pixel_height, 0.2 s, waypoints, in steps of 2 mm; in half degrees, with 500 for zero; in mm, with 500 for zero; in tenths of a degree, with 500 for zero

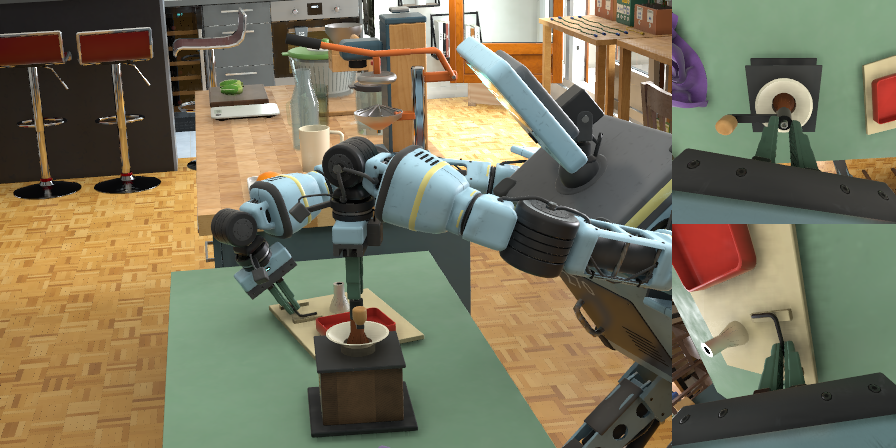R -125 810 2080, 47 86 19, -80 51 -31, 4. L 3 628 1676, -1 100 0, 17 0 99, 16. Base. Camera 1626, -1 30 96, 100 4 0

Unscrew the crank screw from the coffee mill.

R291305407500500500496 L354291496 B500500500
